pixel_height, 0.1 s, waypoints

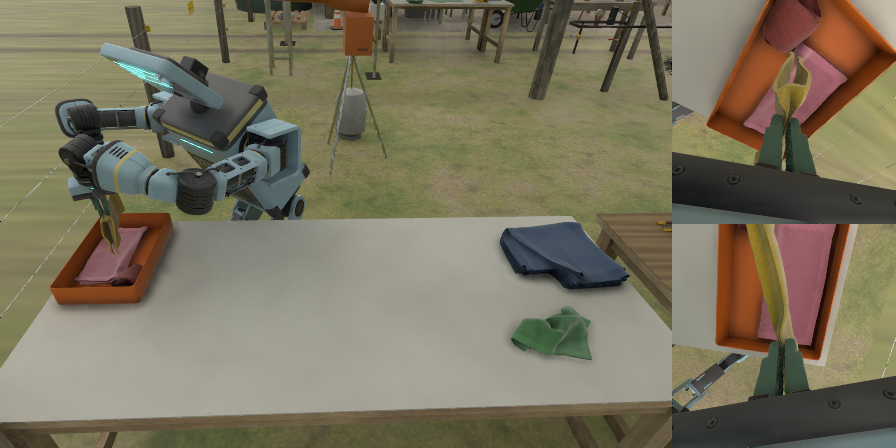R -735 694 1183, 7 98 -17, -92 -1 -40, 4. L -666 696 1020, -8 98 16, -91 -1 -41, 6. Base. Camera 931, 1 58 81, 100 -1 0

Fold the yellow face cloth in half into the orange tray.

R104181238500500500499 L103210236500500500498 B501491478
